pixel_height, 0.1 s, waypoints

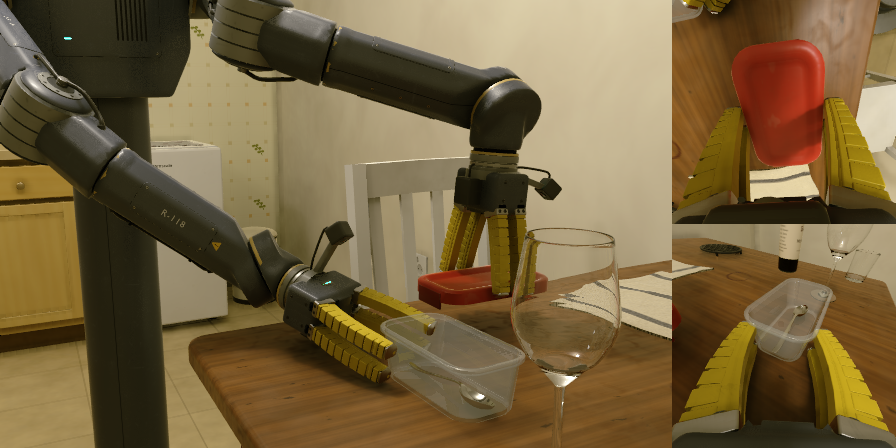R 79 280 696, 76 25 -60, -62 0 -78, 68. L 196 248 857, -8 100 -3, -42 -1 91, 93. Camera 308, 0 19 98, 100 1 0

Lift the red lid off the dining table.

R407349028500501500517 L480277068500490500490
